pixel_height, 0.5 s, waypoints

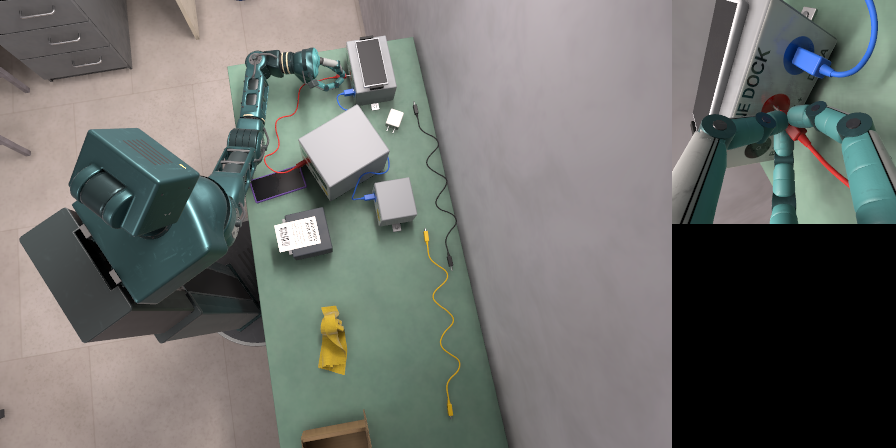R 12 1202 692, 85 53 4, -53 85 2, 3, tips 0 -5 148, 11 6 150, -11 6 150. Base. Camera 1253, 0 98 19, 100 0 0

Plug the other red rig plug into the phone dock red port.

R341074050501503496512t500503498i466489472m535490472 B500500500
